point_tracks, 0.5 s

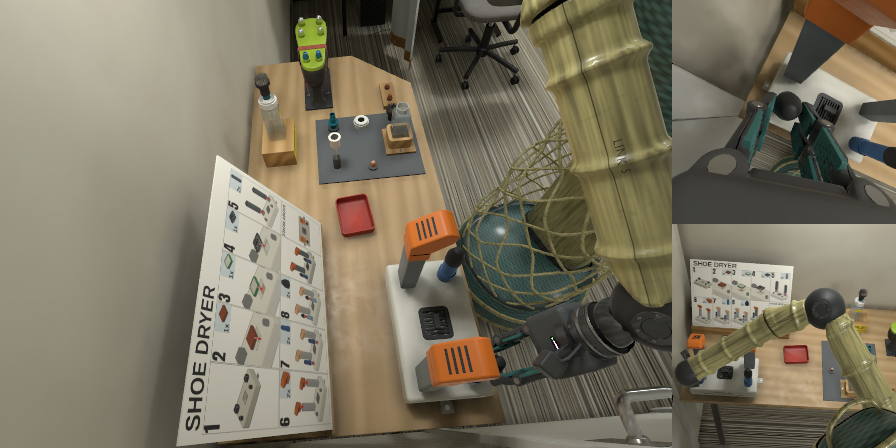R 262 216 532, -36 55 75, -25 -84 49, 32. Base. Camera 754, -7 -50 -86
0: (569.3, 338.4, 0.442)
1: (510.0, 378.1, 0.519)
2: (494.0, 344.1, 0.545)
base: (0.000, 0.000, 0.000)

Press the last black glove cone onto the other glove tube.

0: (543.9, 342.2, 0.432)
1: (502.7, 374.7, 0.522)
2: (490.1, 347.7, 0.542)
